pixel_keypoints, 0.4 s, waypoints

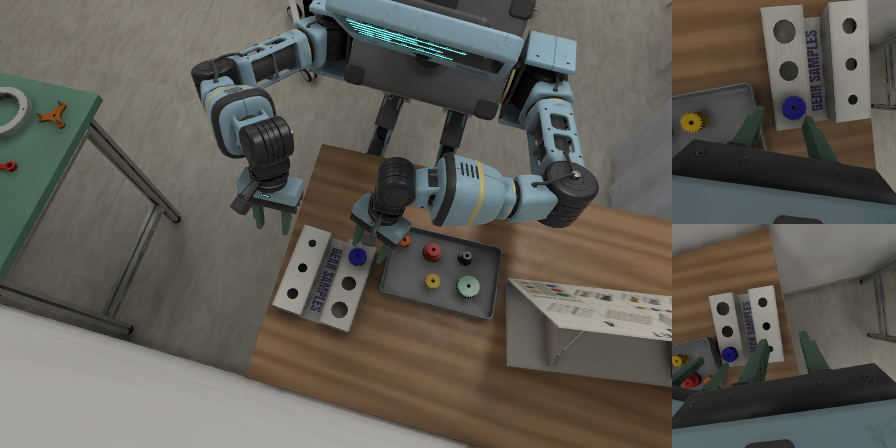R -124 2 891, -5 65 76, -97 -23 13, 42. L 71 53 970, -18 61 78, -78 -57 27, 54. Base. Camera 1792, -3 -37 -93

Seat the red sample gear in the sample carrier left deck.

R434434500452505500422495500 L608474504574515501605541504 B500500500
